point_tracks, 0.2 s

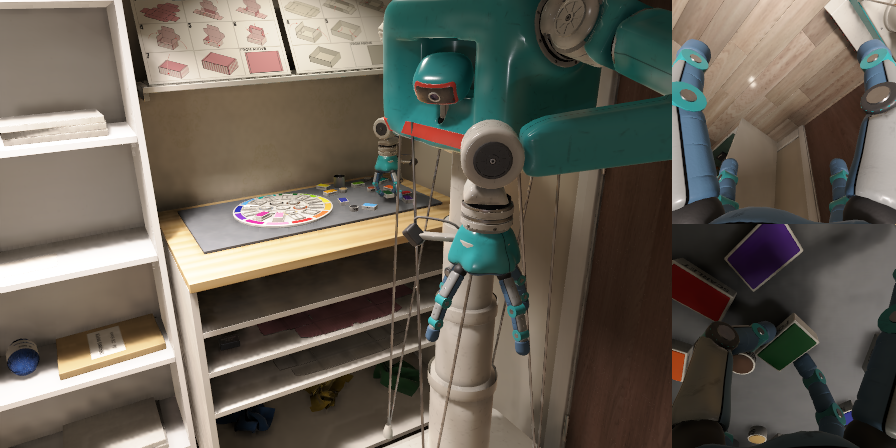R 172 -106 1718, 4 93 35, -94 16 -30, 25, tips 0 -18 123, 93 0 111, 0 21 123, -92 0 112. L 184 119 665, 4 94 35, -44 -30 85, 126, tips 0 73 123, 73 0 123, 0 -73 123, -73 0 123. Base. Camera 550, -4 -94 -35
0: (386.7, 155.2, 1.676)
1: (393.2, 189.9, 1.725)
2: (380.8, 191.8, 1.711)
3: (0.000, -0.018, 0.123)
4: (0.093, 0.000, 0.111)
5: (0.000, 0.021, 0.123)
6: (-0.092, 0.000, 0.112)
10: (484.7, 228.9, 0.623)
11: (443.5, 292.7, 0.727)
12: (521.3, 344.7, 0.603)
13: (0.000, 0.073, 0.123)
14: (0.073, 0.000, 0.123)
15: (0.000, -0.073, 0.123)
16: (-0.073, 0.000, 0.123)
base: (0.000, 0.000, 0.000)

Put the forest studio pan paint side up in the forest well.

0: (376.0, 148.1, 1.672)
1: (380.7, 183.3, 1.719)
2: (372.2, 184.5, 1.711)
3: (0.000, -0.015, 0.122)
4: (0.090, 0.000, 0.113)
5: (0.000, 0.017, 0.122)
6: (-0.091, 0.000, 0.113)
10: (484.6, 228.8, 0.623)
11: (443.5, 292.6, 0.727)
12: (521.2, 344.6, 0.603)
